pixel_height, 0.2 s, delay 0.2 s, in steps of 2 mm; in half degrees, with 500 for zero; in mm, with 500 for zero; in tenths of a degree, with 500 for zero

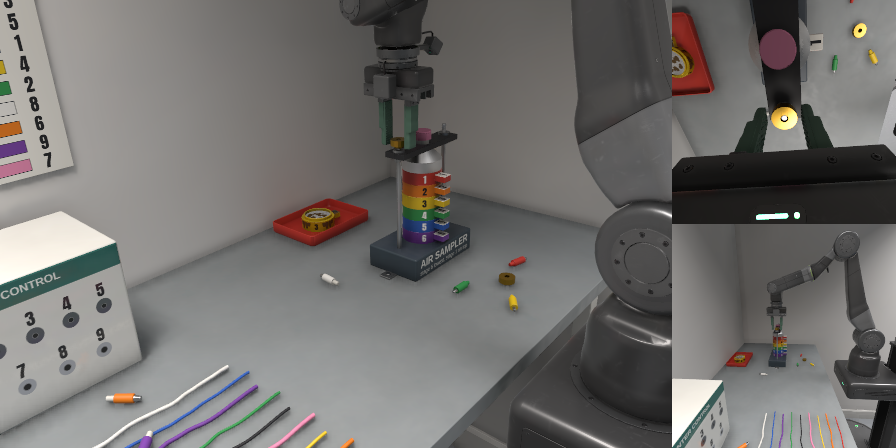R 93 271 965, 0 100 0, 73 0 -69, 38. Base. Camera 1323, -2 40 92, 100 5 0

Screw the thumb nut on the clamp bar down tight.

R397138526500397500500 B500500500
